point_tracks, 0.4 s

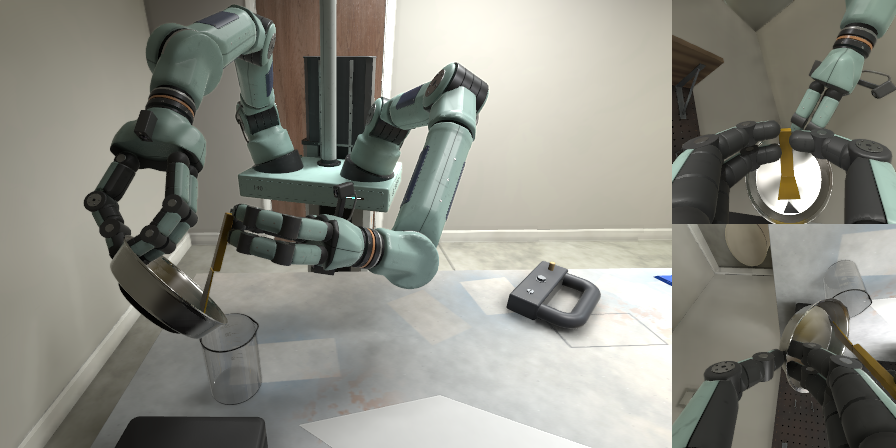R -240 23 417, -8 93 -35, 100 8 -2, 0, tips 0 -10 176, 15 10 177, -15 12 178. L -125 -2 423, -85 -19 -48, -46 -17 87, 9, tips 0 18 158, 15 -13 160, -15 -14 160. Camera 411, 0 -91 -42
0: (157.0, 154.5, 0.459)
1: (122.4, 242.1, 0.417)
2: (139.2, 243.5, 0.417)
3: (0.000, -0.010, 0.176)
4: (0.015, 0.010, 0.177)
5: (-0.015, 0.012, 0.178)
10: (318.3, 238.3, 0.481)
11: (227.7, 219.1, 0.435)
12: (232.5, 223.0, 0.410)
13: (0.000, 0.018, 0.158)
14: (0.015, -0.013, 0.160)
15: (-0.015, -0.014, 0.160)

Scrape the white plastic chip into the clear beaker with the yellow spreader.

0: (157.1, 153.2, 0.460)
1: (122.6, 240.5, 0.417)
2: (139.7, 241.8, 0.417)
3: (0.000, 0.012, 0.164)
4: (0.015, -0.012, 0.166)
5: (-0.015, -0.018, 0.161)
10: (321.0, 234.7, 0.482)
11: (231.6, 215.7, 0.433)
12: (235.0, 218.2, 0.415)
13: (0.000, 0.000, 0.146)
14: (0.015, 0.000, 0.152)
15: (-0.015, -0.001, 0.153)
